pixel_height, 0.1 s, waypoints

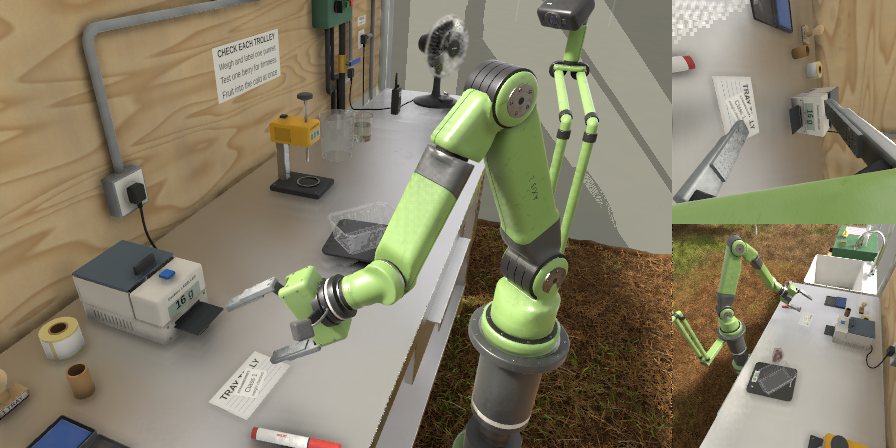R -124 523 574, -82 55 17, -53 -84 11, 104. Camera 647, 0 50 86, 100 1 0

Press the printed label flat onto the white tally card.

done
